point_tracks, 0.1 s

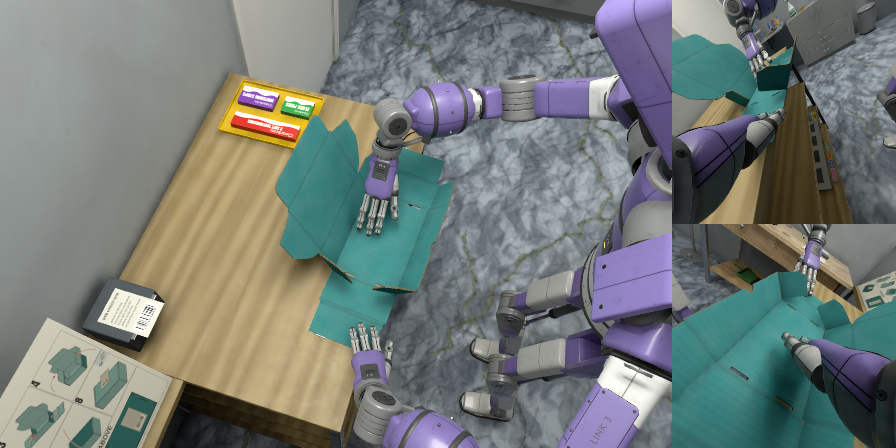R 122 -65 1300, 12 31 94, -34 91 -25, 28, tips 55 104 75, 27 143 97, 7 150 106, -18 145 98. L 76 321 1125, 1 47 88, 9 88 -47, 30, tips 55 -104 74, 27 -144 97, 2 -155 100, -17 -145 97. Base. Camera 1994, -2 -47 -88
0: (383.6, 176.8, 1.187)
1: (388.6, 187.3, 1.306)
2: (382.3, 204.9, 1.294)
3: (0.055, 0.104, 0.075)
4: (0.027, 0.143, 0.097)
5: (0.007, 0.150, 0.106)
6: (-0.018, 0.145, 0.098)
10: (374.9, 363.3, 1.019)
11: (373.1, 389.1, 1.114)
12: (370.1, 365.0, 1.137)
13: (0.055, -0.104, 0.074)
14: (0.027, -0.144, 0.097)
15: (0.002, -0.155, 0.100)
16: (-0.017, -0.145, 0.097)
base: (0.000, 0.000, 0.000)

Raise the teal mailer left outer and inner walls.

0: (383.7, 178.4, 1.189)
1: (389.1, 188.2, 1.308)
2: (383.3, 204.5, 1.299)
5: (0.005, 0.142, 0.114)
10: (377.2, 363.5, 1.024)
11: (375.2, 386.8, 1.120)
12: (373.3, 370.1, 1.137)
15: (0.007, -0.146, 0.109)
